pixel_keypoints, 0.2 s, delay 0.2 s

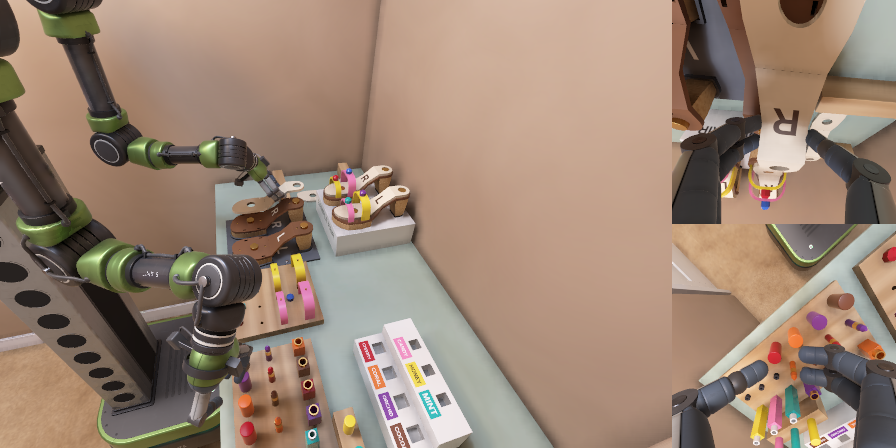R -193 293 555, -6 76 65, 32 -60 73, 28, tips 0 -24 129, 12 22 130, -12 22 131. L -192 -110 1062, 49 56 67, -28 -63 72, 43, tips 0 30 145, 12 -29 146, -12 -31 146. Base. Camera 1539, 5 -76 -64

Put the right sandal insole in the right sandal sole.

R377697500t500500500i500500500m500500500 L417431495440459491442472500t500483496i500514497m500516496 B500500500
